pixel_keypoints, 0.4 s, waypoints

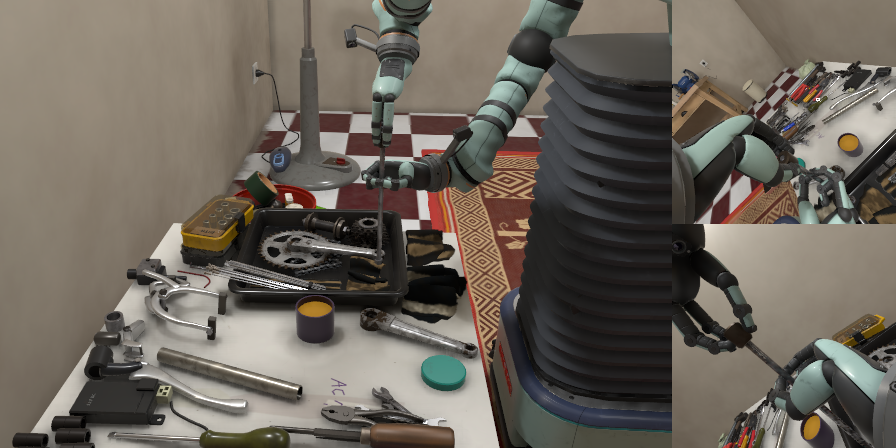R 62 -58 940, -45 42 -79, -90 -21 39, 0, tips 16 32 89, 17 41 89, 6 38 53. L 67 -132 913, -6 89 45, 12 -44 89, 12, tips 12 -26 104, 17 -50 105, 3 -52 105. Camera 969, 0 -89 -46

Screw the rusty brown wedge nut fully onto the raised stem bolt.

R566404500546445499532441501t499495501i499510502m500498506 L551248500544365494543371506t501485495i500510497m501507497
